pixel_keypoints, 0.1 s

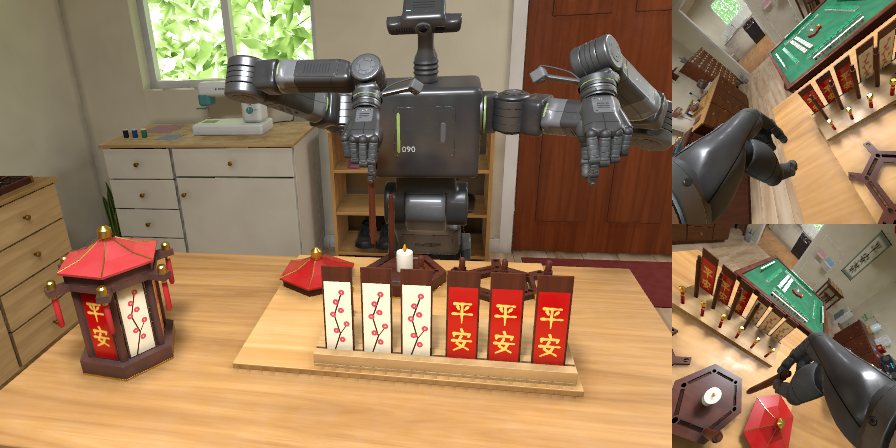R 73 -101 1107, 5 96 29, -20 29 -94, 3, tips 15 32 124, 16 55 126, 7 45 63, -10 43 56, -22 42 51. L 455 -89 965, 4 95 31, 20 -31 93, 18, tips 15 -24 124, 15 -70 126, 6 -43 74, -10 -40 66, -21 -39 59. Base. Camera 589, -6 -93 -37

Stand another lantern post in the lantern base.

R532356533534439530533441536t502514496i503486495m500500500r500501500l500500500 L758323500748421502753429497t500500500i500500500m500500499r500500500l500500500 B500500500
